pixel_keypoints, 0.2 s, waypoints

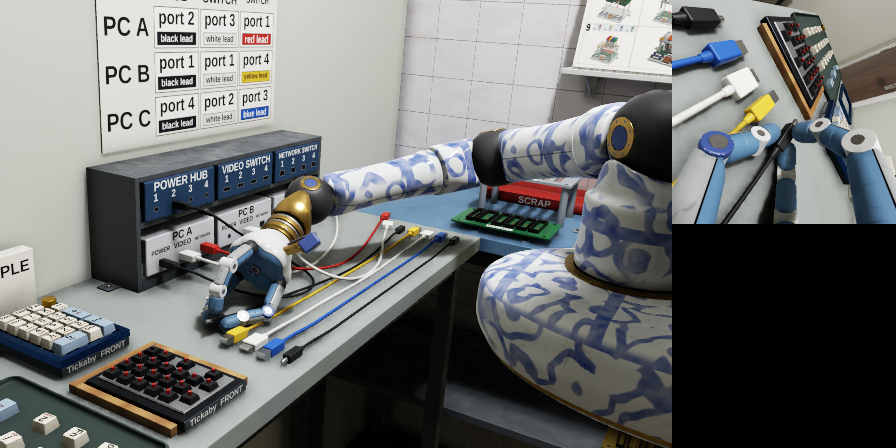R -145 115 842, -41 60 -69, -84 -54 3, 12, tips 0 -12 146, 15 9 143, -9 8 145. Base. Camera 383, 6 -95 -29

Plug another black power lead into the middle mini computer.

R430541499390638499377624498t500511494i492496496m512490492 B500500500
